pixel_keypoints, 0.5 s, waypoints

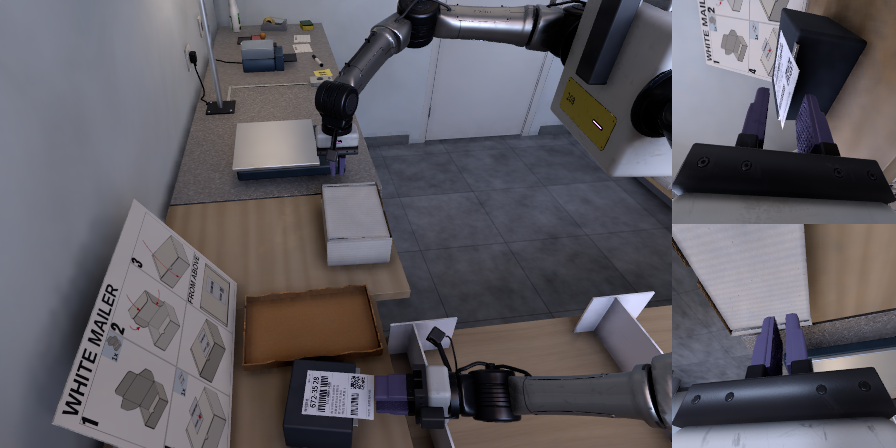R 2 -136 1029, 0 76 65, -100 5 -6, 8. L 76 278 690, -99 5 15, 14 76 63, 30. Camera 741, 0 -76 -65

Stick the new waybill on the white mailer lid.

R500348500507415500492415499 L608755504535766503532742504
